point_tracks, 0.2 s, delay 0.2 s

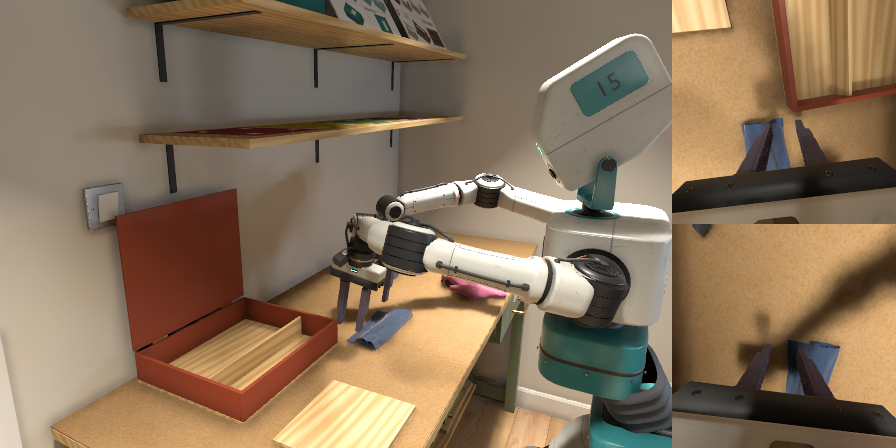R 115 201 1391, -12 94 31, 86 26 -44, 47. L 36 248 1223, -13 94 32, -86 -27 44, 42. Base. Camera 596, -1 -97 -25
0: (381.3, 254.4, 1.353)
1: (364.7, 289.1, 1.405)
2: (385.6, 296.5, 1.376)
10: (355.8, 278.3, 1.184)
11: (338.6, 316.8, 1.237)
12: (360.1, 325.5, 1.209)
base: (0.000, 0.000, 0.000)

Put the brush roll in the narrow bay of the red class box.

0: (391.1, 248.8, 1.341)
1: (373.8, 284.7, 1.395)
2: (401.2, 292.2, 1.356)
10: (361.5, 271.5, 1.173)
11: (343.4, 311.3, 1.226)
12: (371.9, 320.7, 1.189)
